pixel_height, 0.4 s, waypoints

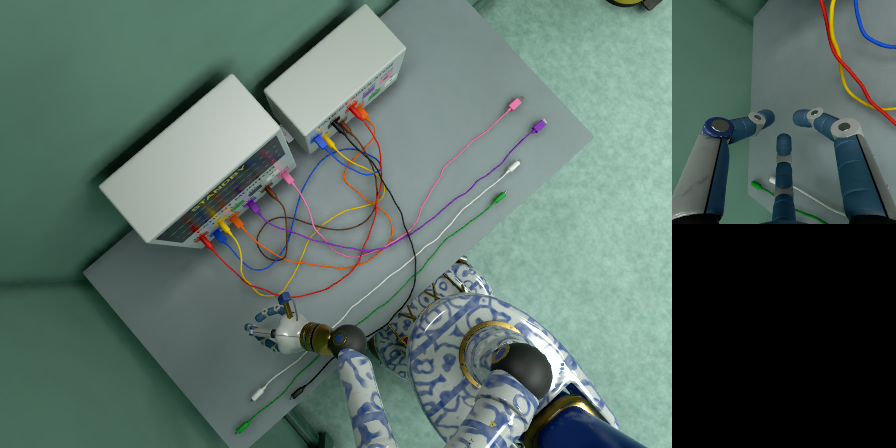R -182 1166 -146, -81 58 6, 58 81 -3, 24, tips 0 -20 146, 17 10 146, -18 10 146. Base. Camera 1274, 0 100 8, 100 0 0

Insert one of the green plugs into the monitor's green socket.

R252379094499447500501t500500500i500501500m500500500
